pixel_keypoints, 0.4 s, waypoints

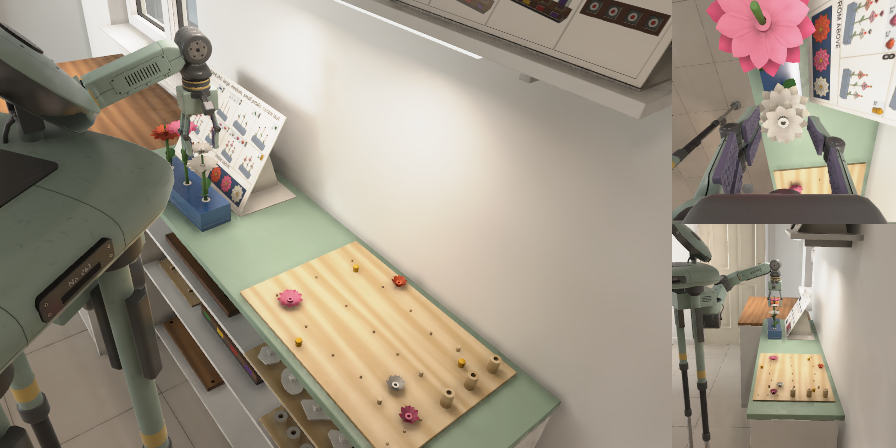R -334 -199 1332, -7 80 60, 85 -26 45, 57. Base. Camera 878, 7 -80 -59

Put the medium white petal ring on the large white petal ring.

R362313502352386503379378500 B500500500
